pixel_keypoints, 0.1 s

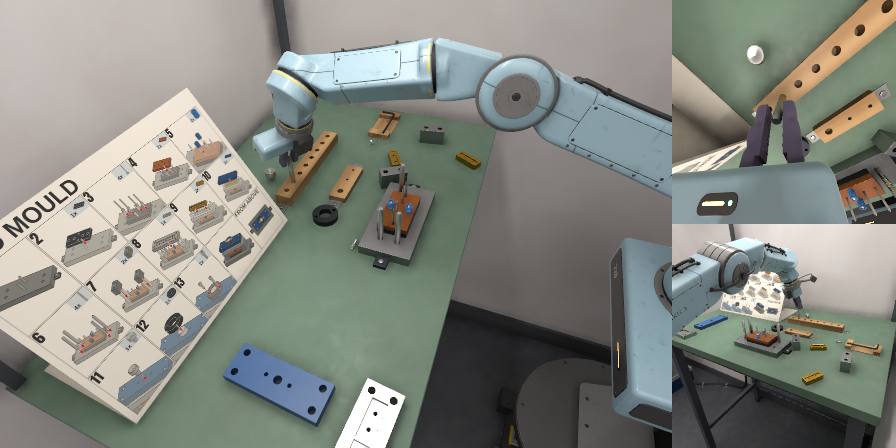R -90 -137 821, -14 47 87, 81 -46 37, 15. Camera 570, -6 -70 -71

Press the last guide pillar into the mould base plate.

R457337498447403498461393498
